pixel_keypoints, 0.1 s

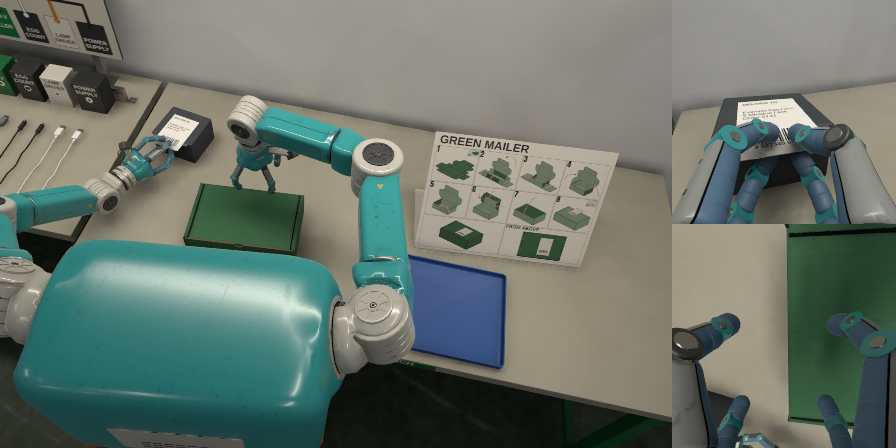R -185 -118 1270, -4 44 90, -79 53 -30, 92, tips 0 -53 123, 52 0 123, 0 52 123, -53 0 123. L -447 -206 1400, 58 -65 49, 61 -5 -79, 17, tips 0 14 123, 15 0 124, 0 -16 123, -18 0 123. Base. Camera 1983, 6 -57 -82

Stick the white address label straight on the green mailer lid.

R417381500442406501401443499t500499500i501500500m500500500r500500500 L295423500331379502328383498t500495500i494500499m500505500r504500500 B500500500
